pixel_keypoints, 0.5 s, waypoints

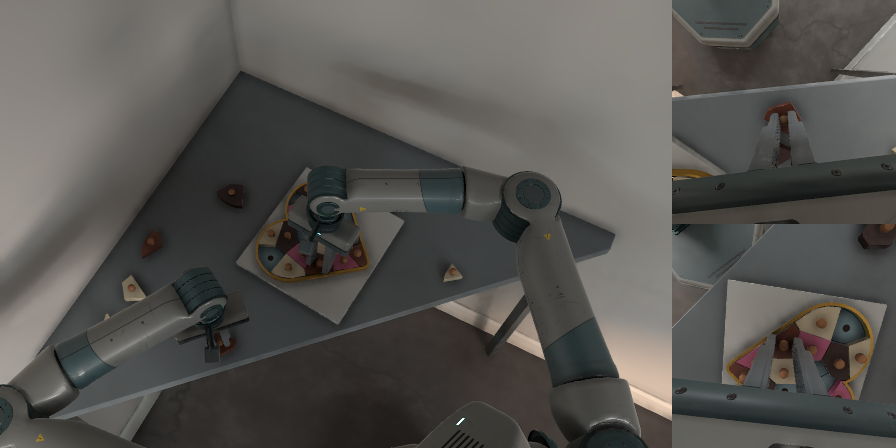R -33 77 1450, -8 52 85, -85 -48 21, 26. L -225 226 1386, -2 44 90, -94 31 -18, 13. Base. Camera 1374, 2 -44 -90

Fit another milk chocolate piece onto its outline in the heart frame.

R497503480504556483484541482 L381617476382653479396644478 B500500500
